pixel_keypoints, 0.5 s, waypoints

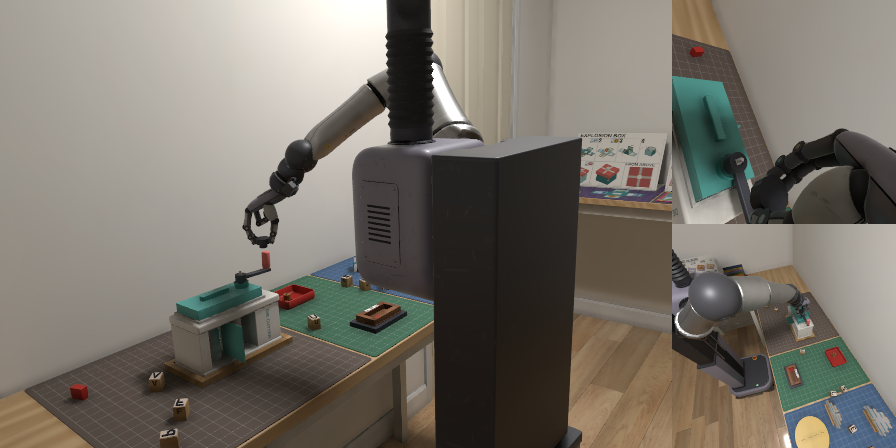R -160 32 1197, 5 97 23, -97 -1 24, 23, tips 13 20 105, 20 56 106, 5 56 105, -8 36 47. Base. Camera 552, -5 -97 -23

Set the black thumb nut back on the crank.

R398472502409551505396552497t502515497i499491498m500494498r500500500 B500500500
